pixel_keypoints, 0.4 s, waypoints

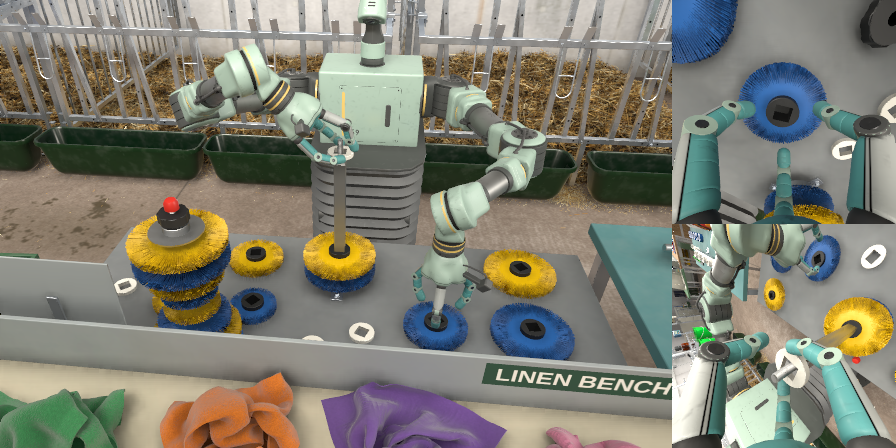R 12 -141 1008, 72 56 42, -66 34 67, 51, tips 0 -28 147, 9 6 147, -54 31 149. L 213 170 1056, 0 82 57, -29 54 -79, 74, tips 0 45 147, 39 -22 147, -38 -23 146. Base. Camera 807, 0 -82 -57

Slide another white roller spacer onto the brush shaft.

R464450597515490596496505589t500500500i499501500m501499501 L608554500598647498604598502t500500501i500499500m500500500 B500500500
